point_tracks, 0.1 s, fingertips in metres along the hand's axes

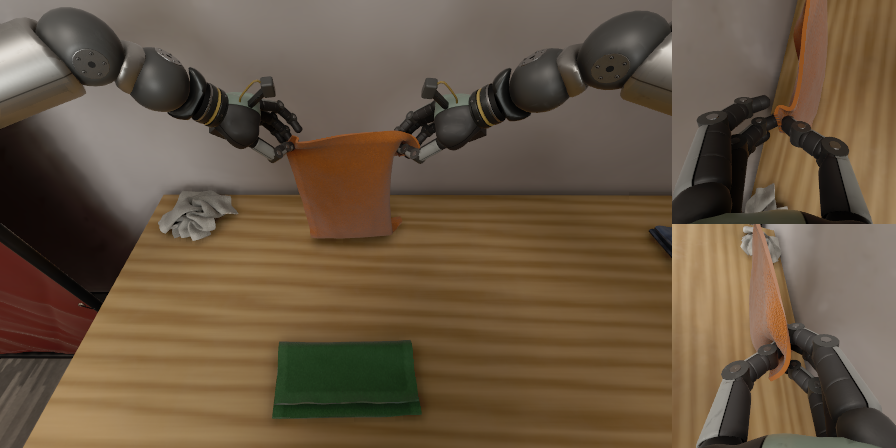R 131 -152 576, -62 16 77, 14 -94 31, 0, tips 0 -5 144, 23 -4 144, 0 12 149, -23 -8 142. L -93 -155 576, 61 15 77, 14 94 -30, 0, tips 0 5 142, 23 -24 147, 0 -11 148, -23 -24 147. Base. Head 0 49. Camera 1443, 0 -66 -75
0: (461.3, 117.5, 0.483)
1: (402.3, 148.7, 0.573)
2: (403.0, 139.8, 0.579)
3 thumb: (0.000, -0.005, 0.144)
4 index: (0.023, -0.004, 0.144)
5 middle: (0.000, 0.012, 0.149)
6 ring: (-0.023, -0.008, 0.142)
10: (232.0, 116.1, 0.483)
11: (287.4, 147.1, 0.573)
12: (286.4, 138.1, 0.579)
13 thumb: (0.000, 0.005, 0.142)
14 index: (0.023, -0.024, 0.147)
15 middle: (0.000, -0.011, 0.148)
16 ring: (-0.023, -0.024, 0.147)
base: (0.000, 0.000, 0.000)
head: (0.001, 0.850)

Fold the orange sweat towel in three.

0: (461.4, 139.3, 0.483)
1: (402.6, 169.0, 0.571)
2: (403.2, 159.9, 0.578)
3 thumb: (0.000, 0.015, 0.133)
4 index: (0.023, -0.009, 0.141)
5 middle: (0.000, -0.008, 0.140)
6 ring: (-0.023, -0.009, 0.142)
10: (231.6, 137.5, 0.481)
11: (286.6, 167.2, 0.571)
12: (285.8, 157.9, 0.577)
13 thumb: (0.000, -0.009, 0.135)
14 index: (0.023, -0.025, 0.147)
15 middle: (0.000, 0.006, 0.141)
head: (0.001, 0.852)
